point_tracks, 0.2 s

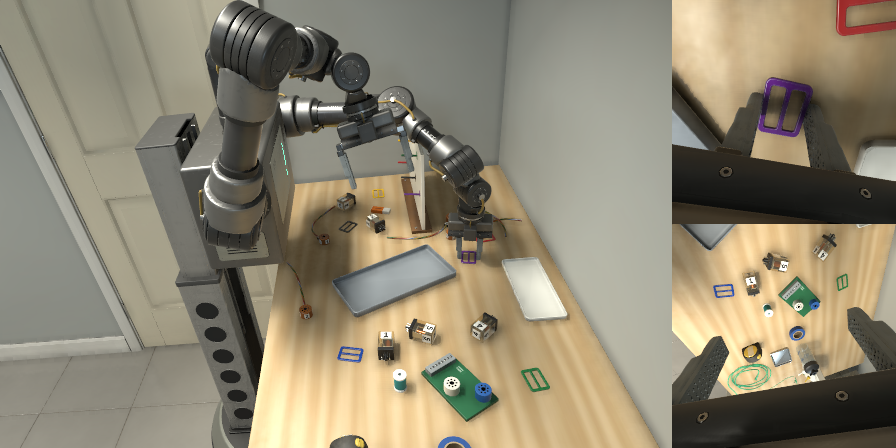R 92 -101 1011, 31 90 30, 95 -28 -16, 110. L 363 82 1359, 11 82 56, 97 4 -25, 39. Base. Camera 879, -11 -82 -56
0: (362.6, 116.1, 0.976)
1: (349.8, 182.4, 1.022)
2: (411.4, 163.7, 1.000)
10: (469.6, 216.7, 1.292)
11: (479.1, 253.7, 1.352)
12: (456.9, 252.5, 1.367)
base: (0.000, 0.000, 0.000)

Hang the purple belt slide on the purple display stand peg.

0: (362.9, 116.1, 0.976)
1: (350.0, 182.5, 1.022)
2: (411.6, 163.7, 1.000)
10: (469.5, 215.7, 1.290)
11: (477.4, 252.5, 1.351)
12: (458.9, 251.5, 1.364)
